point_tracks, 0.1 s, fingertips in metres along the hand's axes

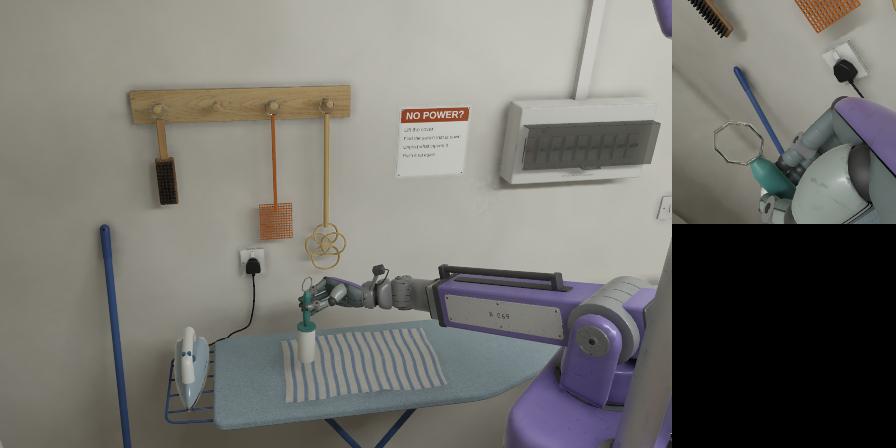R -69 182 1391, -83 39 -40, -54 -38 75, 12, tips 15 31 122, 21 58 122, 4 58 123, -12 59 119, -28 55 107. Camera 1765, 1 -90 -43
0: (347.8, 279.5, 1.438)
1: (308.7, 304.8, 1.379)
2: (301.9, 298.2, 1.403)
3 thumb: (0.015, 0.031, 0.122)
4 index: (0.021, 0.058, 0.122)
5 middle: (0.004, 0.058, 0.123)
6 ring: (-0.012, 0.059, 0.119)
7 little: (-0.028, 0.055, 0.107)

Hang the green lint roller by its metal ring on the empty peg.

0: (336.3, 269.9, 1.420)
1: (291.2, 290.1, 1.377)
2: (288.1, 285.5, 1.392)
3 thumb: (0.017, 0.046, 0.117)
4 index: (0.020, 0.051, 0.120)
5 middle: (0.004, 0.052, 0.121)
